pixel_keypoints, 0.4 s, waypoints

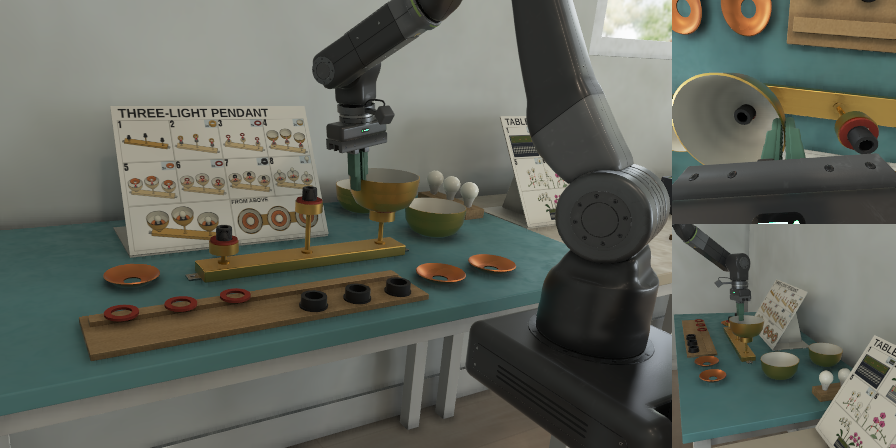R 43 -78 1173, 4 93 36, -78 25 -57, 4. Base. Camera 416, 6 -96 -29

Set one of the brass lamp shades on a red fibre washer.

R519344500528435503515440497 B500500500
